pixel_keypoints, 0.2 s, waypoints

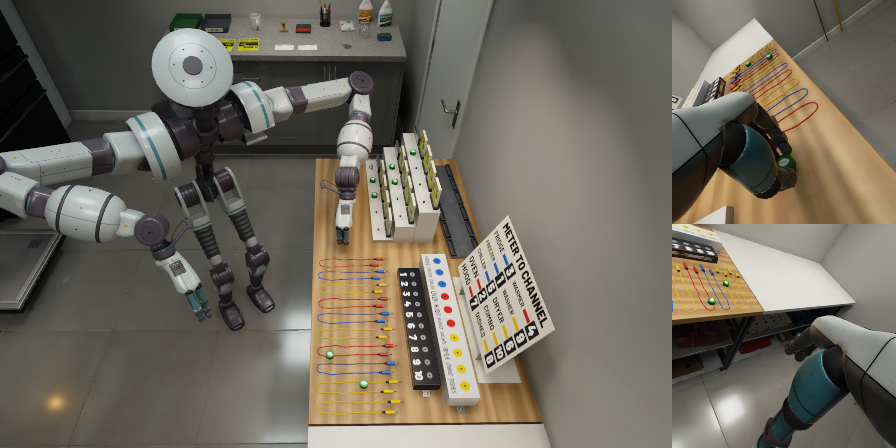R -430 226 1280, -1 68 73, 59 60 -54, 119, tips 21 -14 152, 30 130 154, 6 130 155. L 24 55 1728, -1 71 71, -2 -71 71, 19, tips 22 -37 153, 30 -78 154, 6 -75 155. Base. Camera 2194, 1 -68 -73

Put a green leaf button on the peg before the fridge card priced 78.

R350574500 L514473511513502507513508513t500486496i500508497m500506497 B500500500
